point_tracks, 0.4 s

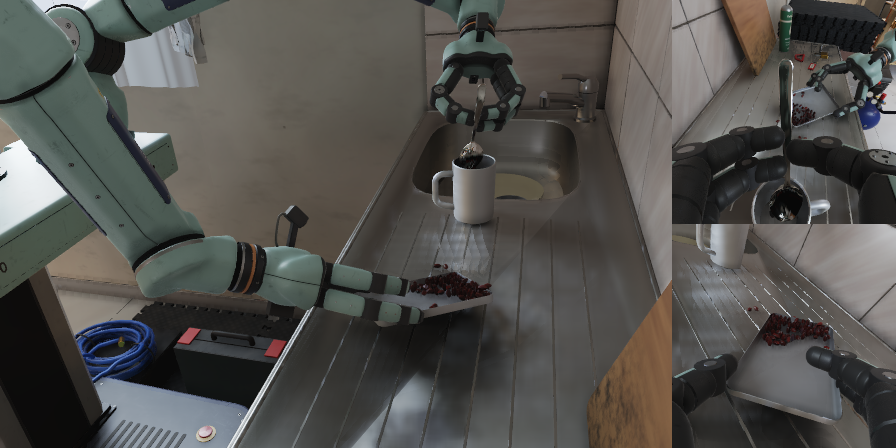R 61 91 726, 88 21 43, 43 5 -90, 86, tips 0 -59 176, 15 31 176, -15 67 177. L 222 -159 858, -11 88 -47, -99 -7 10, 0, tips 0 13 159, 15 -8 160, -15 -8 160. Camera 469, -11 -88 -47
0: (299.2, 277.1, 0.674)
1: (362.1, 285.6, 0.774)
2: (402.9, 299.0, 0.678)
3: (0.000, -0.059, 0.176)
4: (0.015, 0.031, 0.176)
5: (-0.015, 0.067, 0.177)
10: (476.3, 64.6, 0.914)
11: (470.3, 121.1, 0.859)
12: (483.3, 121.8, 0.857)
13: (0.000, 0.013, 0.159)
14: (0.015, -0.008, 0.160)
15: (-0.015, -0.008, 0.160)

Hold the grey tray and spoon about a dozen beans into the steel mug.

0: (299.1, 277.0, 0.674)
1: (364.8, 286.4, 0.767)
2: (399.5, 297.7, 0.685)
3: (0.000, -0.037, 0.174)
4: (0.015, 0.032, 0.176)
5: (-0.015, 0.029, 0.175)
10: (471.1, 71.6, 0.954)
11: (469.7, 112.2, 0.874)
12: (482.8, 112.6, 0.872)
13: (0.000, 0.010, 0.156)
14: (0.015, -0.007, 0.160)
15: (-0.015, -0.005, 0.158)
